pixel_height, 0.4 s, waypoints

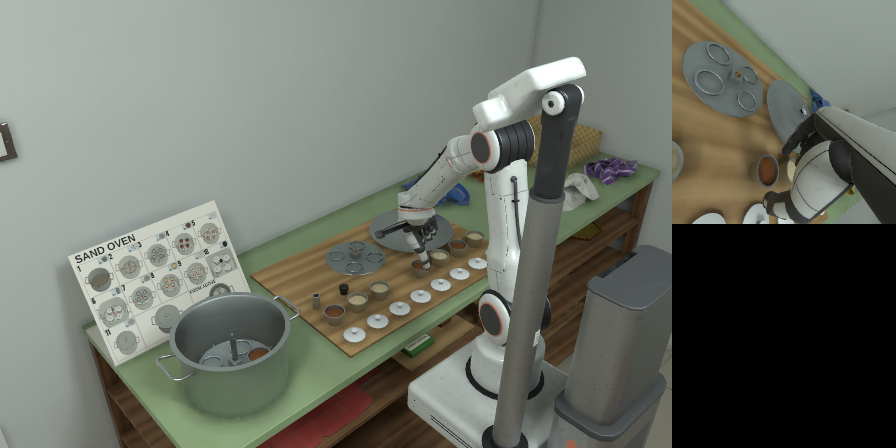R 227 1028 1529, 33 94 5, -15 0 99, 44, tips 21 21 177, 21 112 178, 9 62 105, -14 57 93, -31 55 84. Base. Camera 1110, -1 51 86, 100 2 0

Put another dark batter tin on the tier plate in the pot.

R419264047500500501501t500500500i500500500m500500500r500500500l501500500 B500500500
